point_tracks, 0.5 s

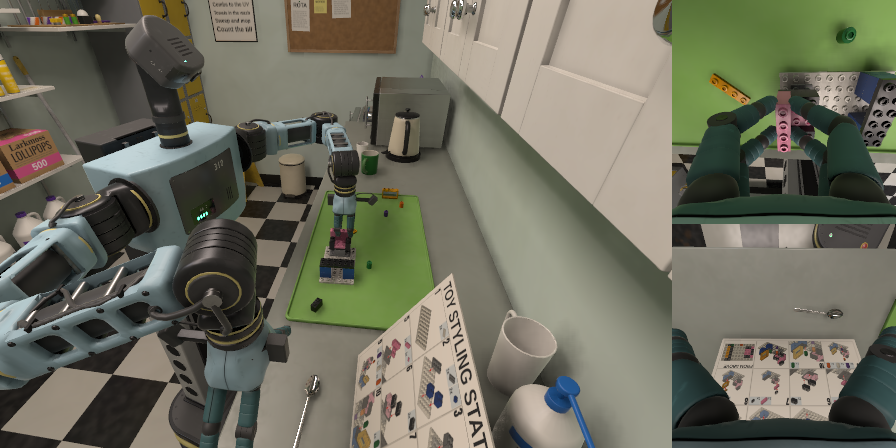R -105 222 414, 1 83 55, 12 -55 83, 112, tips 19 -95 113, 19 94 113, -19 94 113, -19 -94 113. L 27 20 972, 1 81 58, -13 58 -81, 9, tips 19 11 131, 19 -14 131, -19 -13 131, -19 13 130. Base. Camera 636, 0 -83 -55
0: (237.5, 335.5, 0.348)
1: (234.0, 453.3, 0.360)
2: (268.6, 350.4, 0.469)
3: (0.019, -0.095, 0.113)
4: (0.019, 0.094, 0.113)
5: (-0.019, 0.094, 0.113)
6: (-0.019, -0.094, 0.113)
10: (344.0, 195.4, 0.902)
11: (343.4, 232.6, 0.960)
12: (344.4, 226.9, 0.984)
13: (0.019, 0.011, 0.131)
14: (0.019, -0.014, 0.131)
15: (-0.019, -0.013, 0.131)
16: (-0.019, 0.013, 0.130)
base: (0.000, 0.000, 0.000)

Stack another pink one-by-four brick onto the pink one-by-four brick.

0: (238.7, 335.5, 0.349)
1: (235.0, 453.3, 0.360)
2: (269.3, 350.5, 0.469)
10: (344.0, 195.3, 0.901)
11: (343.2, 233.4, 0.956)
12: (344.5, 225.7, 0.987)
13: (0.019, 0.019, 0.131)
14: (0.019, -0.020, 0.131)
15: (-0.019, -0.020, 0.131)
16: (-0.019, 0.020, 0.131)
